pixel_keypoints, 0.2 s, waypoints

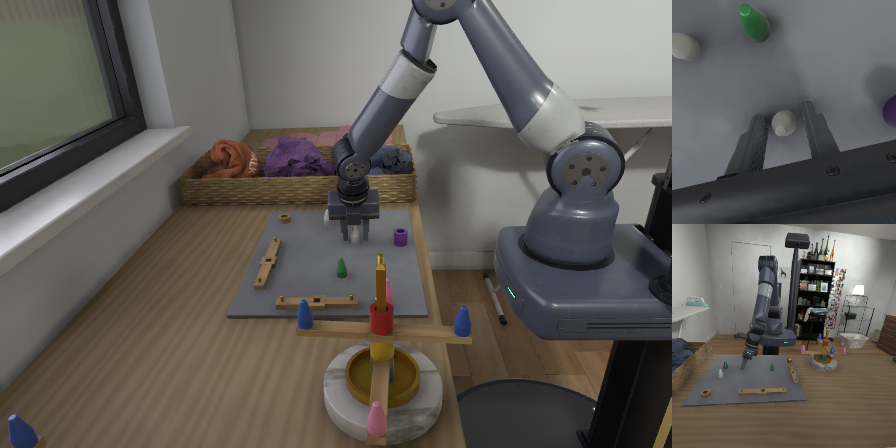R 46 24 1077, 7 69 72, 100 -3 -7, 35. Camera 524, -5 -90 -44

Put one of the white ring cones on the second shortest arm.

R516458500512514499525513501
